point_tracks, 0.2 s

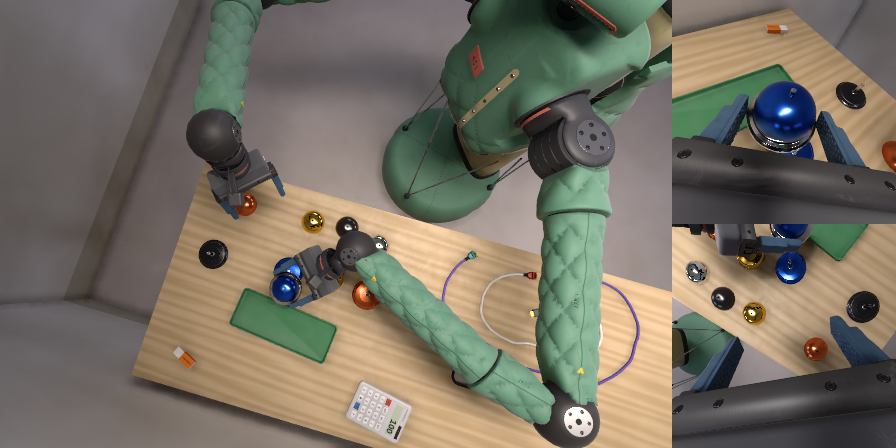R -169 -48 816, 17 48 86, -89 45 -8, 100. L -116 152 905, -77 45 46, -45 -89 12, 78. Camera 1037, 1 -15 -99
0: (234.2, 166.6, 0.713)
1: (281.4, 188.1, 0.821)
2: (231.1, 213.1, 0.812)
10: (324.1, 266.6, 0.849)
11: (277.5, 268.0, 0.911)
12: (295.2, 305.3, 0.899)

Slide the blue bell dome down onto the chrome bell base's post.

0: (231.3, 160.3, 0.713)
1: (281.2, 182.2, 0.821)
2: (226.5, 209.3, 0.810)
10: (317.1, 276.3, 0.847)
11: (272.5, 286.7, 0.905)
12: (293.9, 317.6, 0.895)
